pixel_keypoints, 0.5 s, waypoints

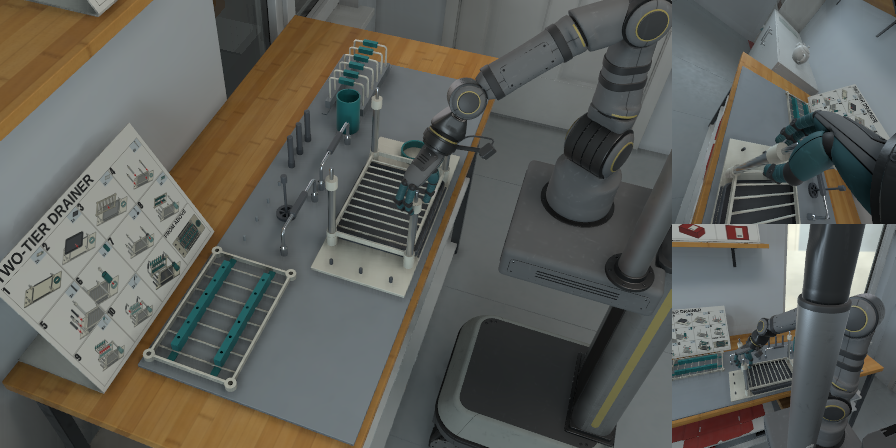R 153 -39 1310, 2 67 74, -81 44 -38, 31, tips 13 17 104, 20 61 105, 5 61 105. Base. Camera 1141, 0 -67 -74

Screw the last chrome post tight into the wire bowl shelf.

R584396499575455503582480495t500502500i500500500m500498500 B500500500
